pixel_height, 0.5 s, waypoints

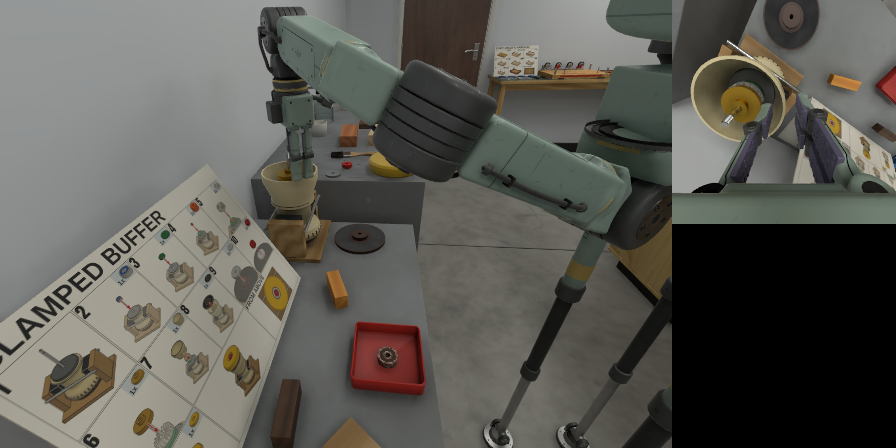R -88 248 635, -1 100 1, 45 1 -89, 29. Camera 470, -2 52 85, 100 4 0

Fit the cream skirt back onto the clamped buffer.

R288135280499500499565
